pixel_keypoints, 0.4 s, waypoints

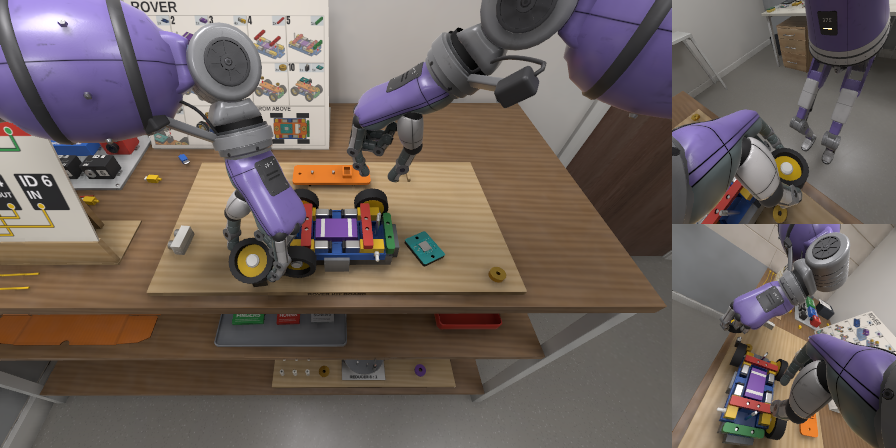R 58 -72 418, 0 64 77, -97 -20 17, 13, tips 15 27 124, 15 66 125, 7 44 75, -10 40 66. L -108 44 405, -35 70 62, -80 -57 18, 34, tips 15 -14 125, 15 -81 126, 7 -45 63, -10 -43 56. Base. Head 0 50. Camera 1254, 0 -64 -77

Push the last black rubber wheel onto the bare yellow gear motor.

R545297515t500500500i500500500m500500500r500500501 L475471439444538496469560518t503465491i504535491m500500500r500500500 B500500500
